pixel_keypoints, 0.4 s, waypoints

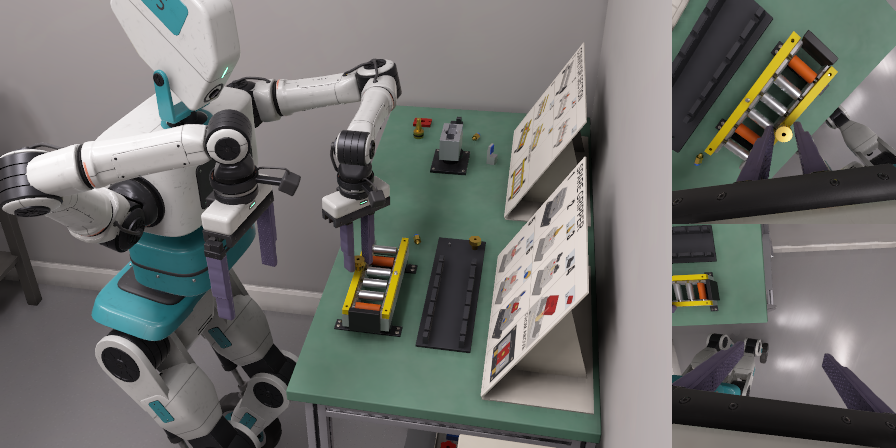R -136 92 1305, 5 82 57, -40 54 -74, 128. L 45 73 1682, 4 82 57, -82 35 -45, 32. Base. Camera 1956, -5 -82 -57

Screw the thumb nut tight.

R404492500 L519478500521564494522541506 B500500500
